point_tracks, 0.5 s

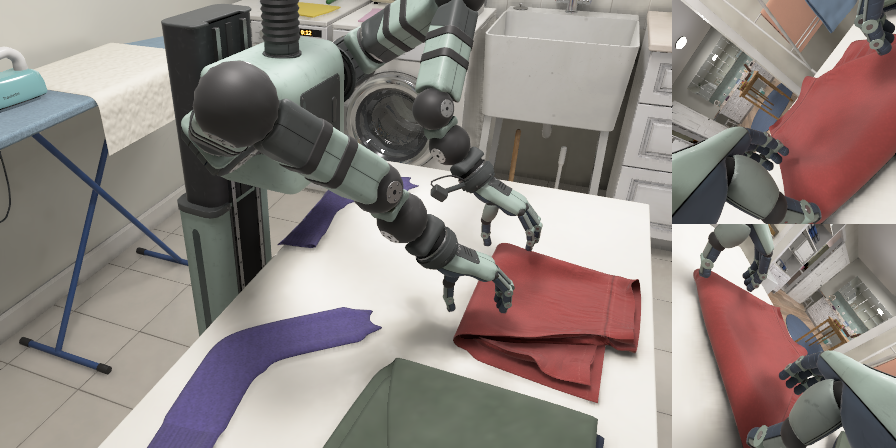R 213 119 936, 15 84 51, 99 -14 -6, 60, tips 13 3 104, 18 75 105, 3 75 105, -10 76 102. L 303 32 1077, 16 88 45, -89 -7 45, 59, tips 13 -4 105, 18 -75 105, 3 -76 105, -11 -76 102. Base. Camera 640, -1 -86 -51
0: (471.1, 235.5, 0.874)
1: (448.2, 304.4, 0.938)
2: (500.4, 297.3, 0.934)
3: (0.013, 0.003, 0.104)
4: (0.018, 0.075, 0.105)
5: (0.003, 0.075, 0.105)
6: (-0.010, 0.076, 0.102)
10: (505.1, 178.6, 1.024)
11: (484.8, 239.0, 1.095)
12: (530.6, 242.9, 1.059)
13: (0.013, -0.004, 0.105)
14: (0.018, -0.075, 0.105)
15: (0.003, -0.076, 0.105)
16: (-0.011, -0.076, 0.102)
base: (0.000, 0.000, 0.000)

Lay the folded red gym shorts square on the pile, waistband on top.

0: (468.1, 239.5, 0.880)
1: (445.5, 307.8, 0.944)
2: (497.4, 300.7, 0.939)
10: (502.5, 182.2, 1.029)
11: (482.3, 242.0, 1.100)
12: (528.1, 246.0, 1.064)
13: (0.013, -0.003, 0.105)
14: (0.018, -0.076, 0.105)
